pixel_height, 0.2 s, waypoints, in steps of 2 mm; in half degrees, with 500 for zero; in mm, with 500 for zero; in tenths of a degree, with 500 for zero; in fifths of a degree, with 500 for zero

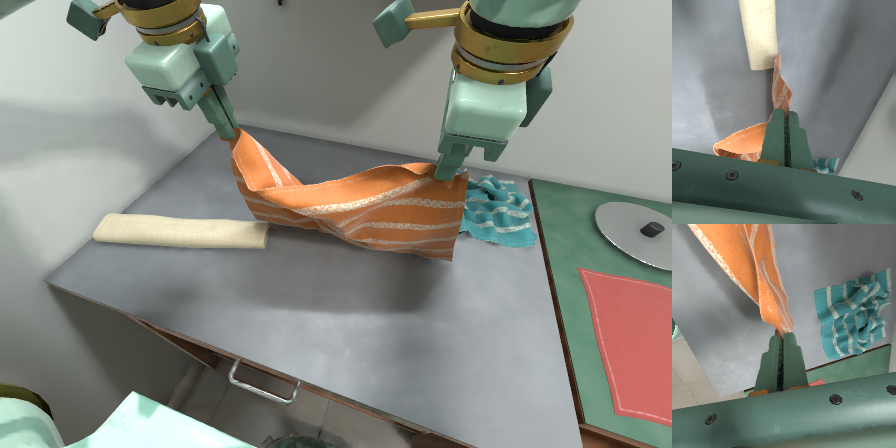R 128 192 248, 7 98 20, 29 -21 93, 2. L -150 194 338, 6 98 20, 31 -21 93, 2. Base. Head 18 50. Camera 1238, 0 77 64, 100 0 0

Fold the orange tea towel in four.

R452151533501500500502 L222111532501500499498 B500500500
